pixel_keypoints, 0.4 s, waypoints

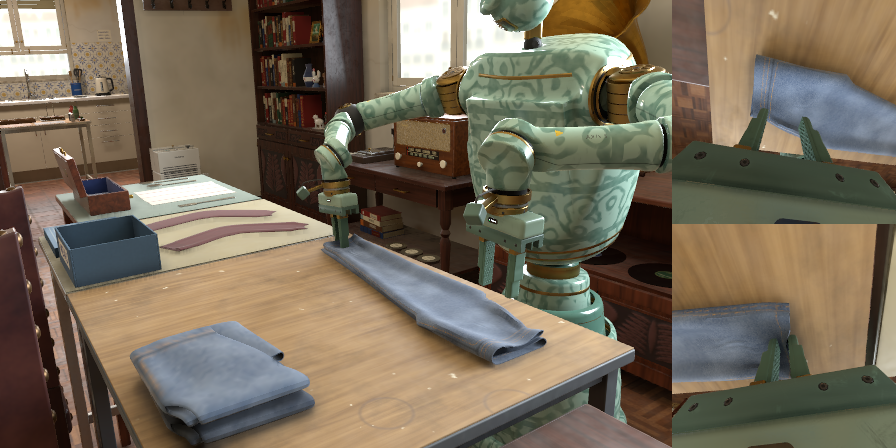R 14 44 1440, 10 98 18, -51 -10 85, 14. L 252 91 918, 1 94 33, -52 -28 81, 44. Base. Camera 443, -4 -96 -27

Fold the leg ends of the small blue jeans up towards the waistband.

R501455497508528499503526495 L667477500 B500500500
